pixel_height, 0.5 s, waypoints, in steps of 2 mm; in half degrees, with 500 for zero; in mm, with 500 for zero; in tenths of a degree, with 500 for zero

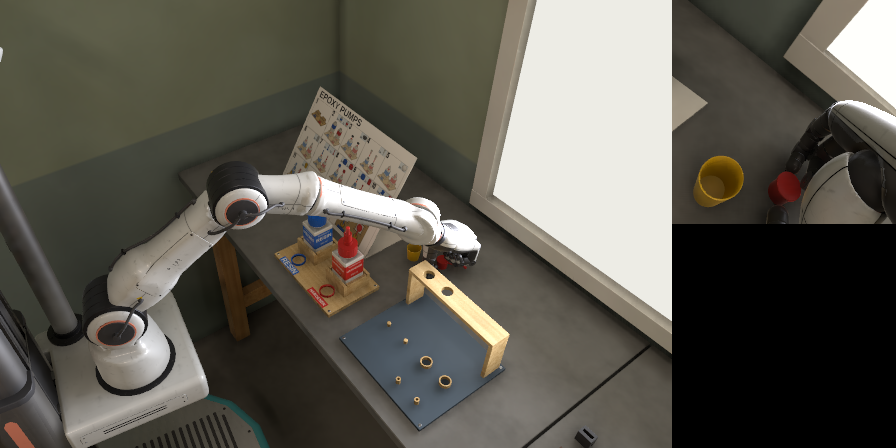R 268 1120 1042, 2 100 2, 79 -3 61, 24, tips 24 35 155, 24 98 156, 9 62 105, -14 57 94, -30 55 85. Base. Camera 1942, -1 68 73, 100 1 0

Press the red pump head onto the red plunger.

R442265411500500500490t501506499i501491500m500500500r500500500l500500500 B500500500
